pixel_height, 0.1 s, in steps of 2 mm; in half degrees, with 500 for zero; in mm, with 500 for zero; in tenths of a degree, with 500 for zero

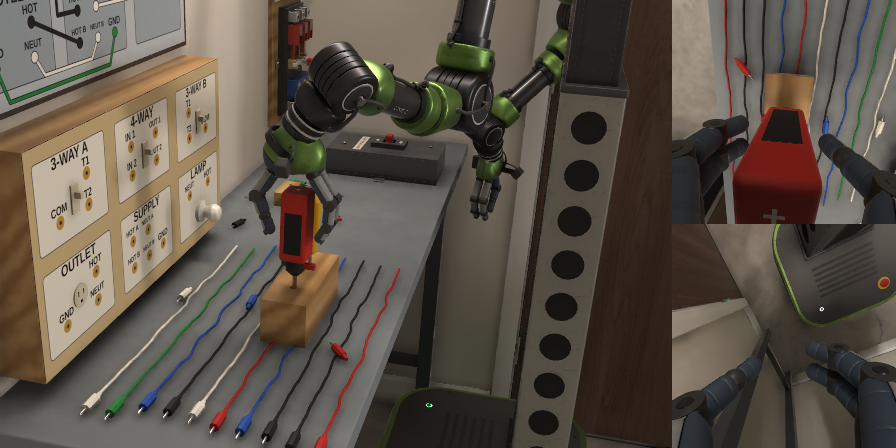R 396 741 1945, 0 100 0, -54 0 -84, 40, tips 0 -29 145, 12 28 147, -12 28 147. L -42 473 1145, 3 100 -2, -96 4 27, 64, tips 0 41 145, 12 -40 147, -12 -40 147. Base. Camera 1492, 1 38 93, 100 -4 0

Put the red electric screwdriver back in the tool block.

R485209376500500500499t500501500i500500500m500499500 L295211521500500500501t500500500i500499500m500499500 B500500500
